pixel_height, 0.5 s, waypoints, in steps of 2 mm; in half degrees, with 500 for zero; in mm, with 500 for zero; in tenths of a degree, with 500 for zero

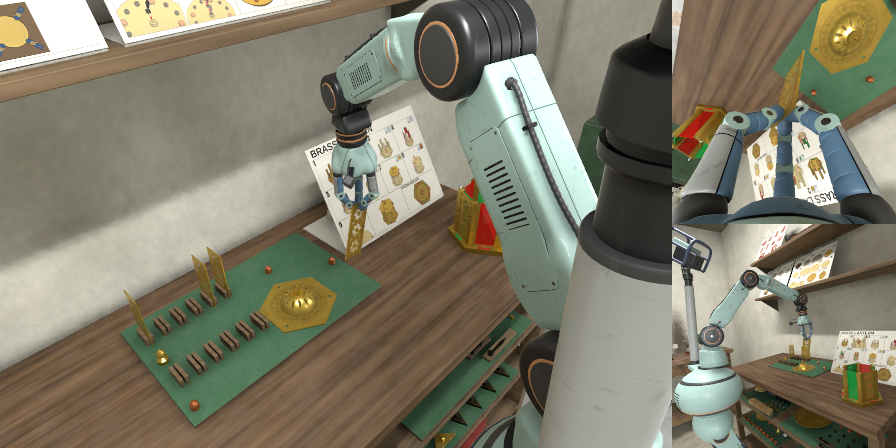R 23 531 835, 7 100 6, -79 1 61, 0, tips 0 -8 146, 5 4 146, -5 4 146. Base. Camera 1587, -3 57 82, 100 5 0

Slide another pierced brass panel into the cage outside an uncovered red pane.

R410183535499547490520t500519488i476485480m523485480
